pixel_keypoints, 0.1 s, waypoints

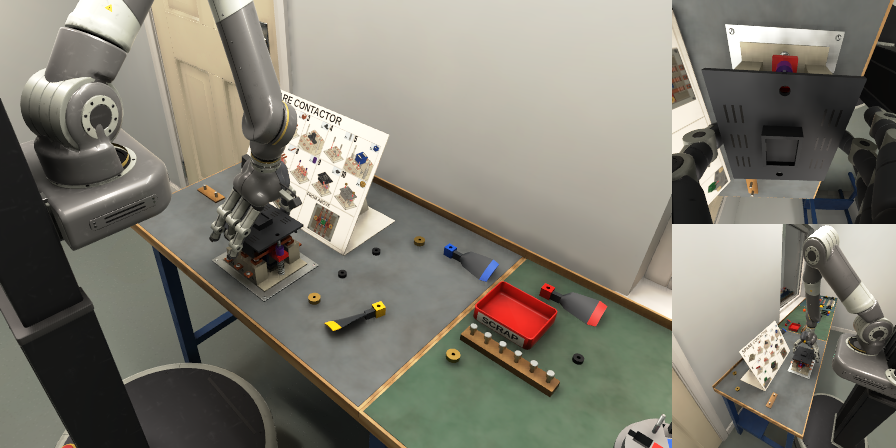R -169 -1 1186, -17 67 72, -70 43 -57, 119, tips 0 -75 176, 30 95 176, 0 68 178, -30 96 176. Base. Camera 831, -1 -80 -60

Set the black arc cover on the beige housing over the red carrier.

R427440500445481497401516504t500522502i500500500m500466499r500501500 B500500500
